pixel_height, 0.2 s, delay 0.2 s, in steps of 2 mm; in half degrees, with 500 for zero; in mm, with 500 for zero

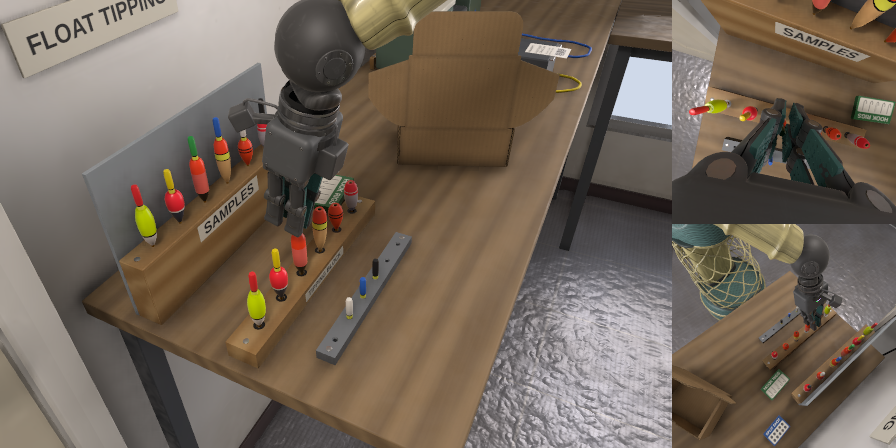R -72 407 539, -22 97 13, 47 -1 88, 8. Camera 1333, -2 62 78, 100 3 0

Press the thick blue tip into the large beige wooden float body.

R289215461500500500516
